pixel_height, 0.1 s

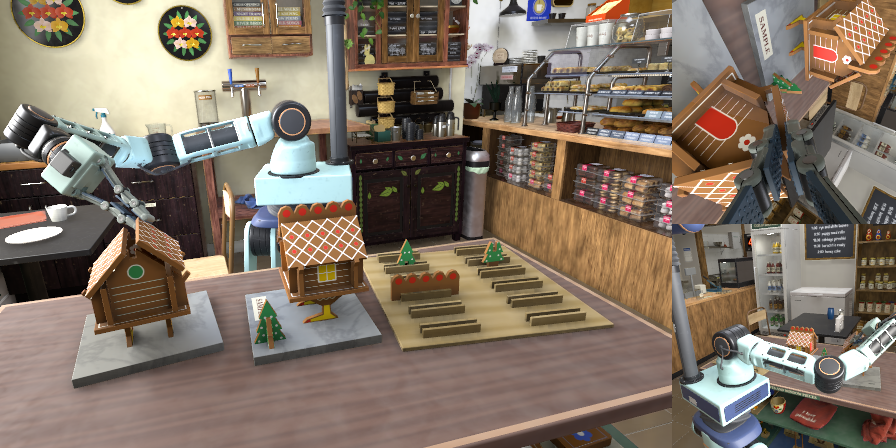R -355 219 736, 76 55 -34, 64 -71 29, 7. Base. Camera 427, -1 31 95, 100 4 0

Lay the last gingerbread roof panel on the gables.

R138220204500500500493
